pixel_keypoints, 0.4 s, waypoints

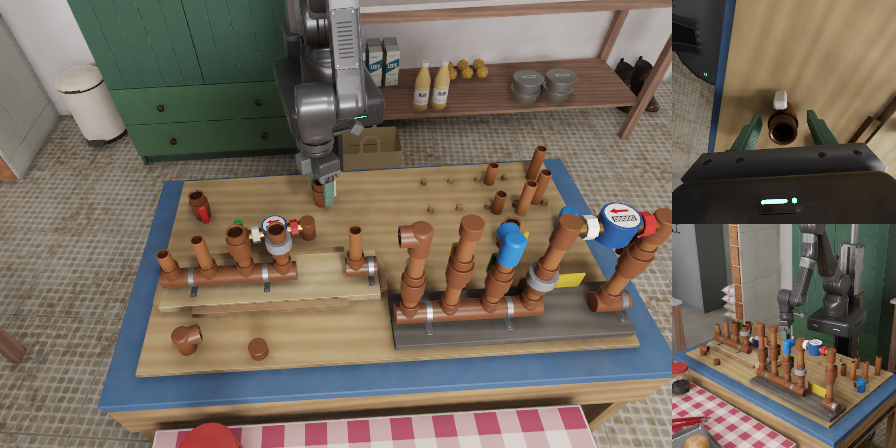R -34 -76 1015, 4 66 75, 48 65 -59, 65. Base. Camera 763, -3 -66 -75

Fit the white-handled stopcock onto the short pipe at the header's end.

R481385500481442485487454516 B500500500
